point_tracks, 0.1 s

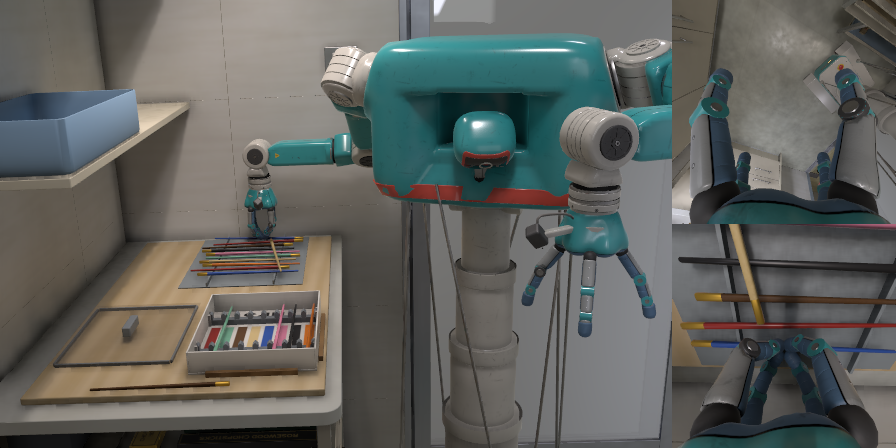R -190 27 1859, 3 96 29, -73 -18 66, 4, tips 0 -8 122, 9 0 122, 0 10 122, -9 0 123. L 320 102 908, 4 95 30, -94 -7 34, 126, tips 0 73 123, 73 0 123, 0 -73 123, -73 0 123. Base. Camera 1387, -4 -96 -29
0: (259.2, 188.9, 1.824)
1: (265.2, 234.3, 1.851)
2: (259.0, 232.5, 1.867)
3: (0.000, -0.008, 0.122)
4: (0.009, 0.000, 0.122)
5: (0.000, 0.010, 0.122)
6: (-0.009, 0.000, 0.123)
10: (592.1, 212.4, 0.872)
11: (526.9, 296.9, 0.932)
12: (648.2, 308.8, 0.883)
13: (0.000, 0.073, 0.123)
14: (0.073, 0.000, 0.123)
15: (0.000, -0.073, 0.123)
16: (-0.073, 0.000, 0.123)
base: (0.000, 0.000, 0.000)

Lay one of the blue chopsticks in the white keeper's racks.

0: (258.2, 181.4, 1.800)
1: (263.6, 227.5, 1.828)
2: (258.8, 226.0, 1.842)
3: (0.000, -0.002, 0.119)
4: (0.000, 0.000, 0.117)
5: (0.000, 0.002, 0.118)
6: (0.000, 0.000, 0.118)
10: (592.0, 212.5, 0.872)
11: (526.9, 297.0, 0.932)
12: (648.2, 308.8, 0.883)
